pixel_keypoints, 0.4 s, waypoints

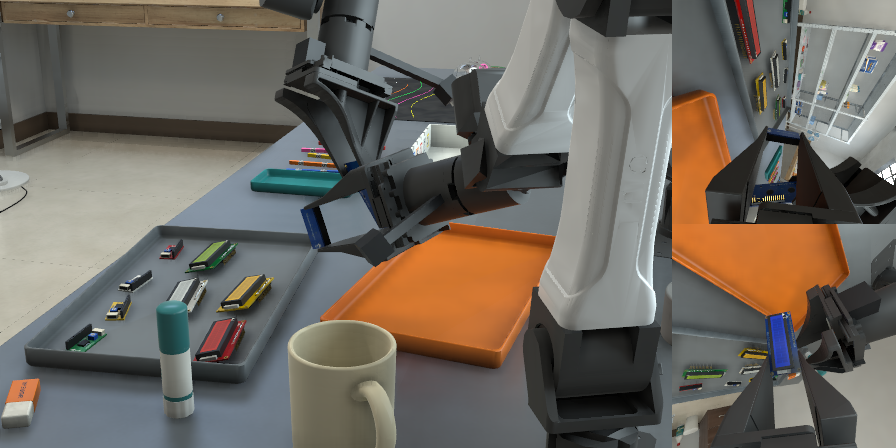R 26 -56 954, -16 97 -20, 53 -9 -84, 35. L -13 2 897, -77 19 61, -31 -95 -9, 41. Camera 401, -1 -94 -33

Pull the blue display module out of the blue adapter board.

R558245511531408510556400519 L556462499444482489471545499
